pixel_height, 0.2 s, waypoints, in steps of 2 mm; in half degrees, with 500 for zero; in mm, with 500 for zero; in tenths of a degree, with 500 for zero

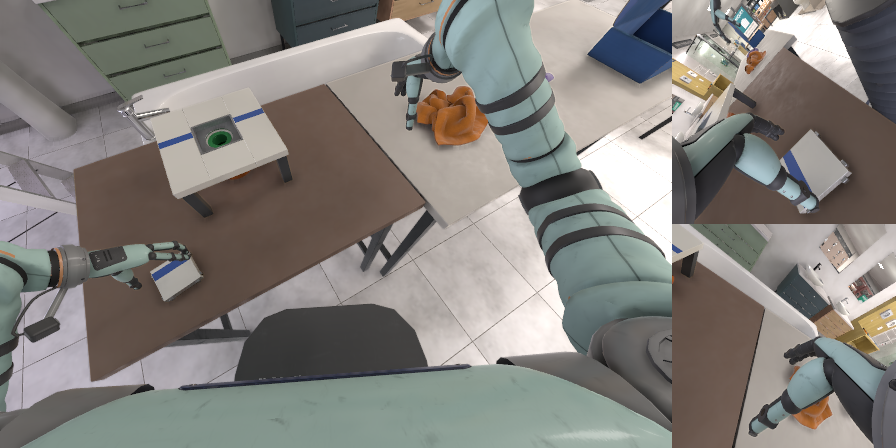R 139 298 402, 0 100 0, -6 0 100, 81, tips 13 -10 103, 18 89 104, 3 90 105. L -347 452 114, 1 100 1, -77 1 -64, 81, tips 12 10 103, 18 -88 105, 4 -89 106. Base. Camera 1308, 1 90 43, 100 -1 0

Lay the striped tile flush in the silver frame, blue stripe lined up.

R404106505t500500500 L165270421499500501500t500500500i500500500m500500500 B500500500
